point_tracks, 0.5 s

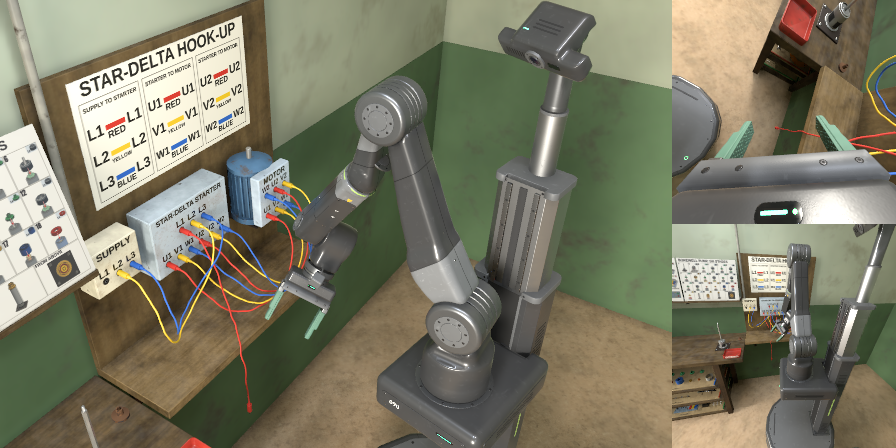R -105 223 1478, -48 86 19, -88 -46 -15, 90. Base. Camera 1903, 0 -82 -57
0: (313.5, 277.4, 1.455)
1: (309.7, 332.7, 1.487)
2: (266.5, 311.5, 1.470)
base: (0.000, 0.000, 0.000)

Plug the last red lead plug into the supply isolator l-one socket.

0: (328.5, 305.1, 1.586)
1: (313.6, 358.7, 1.568)
2: (280.8, 328.9, 1.602)
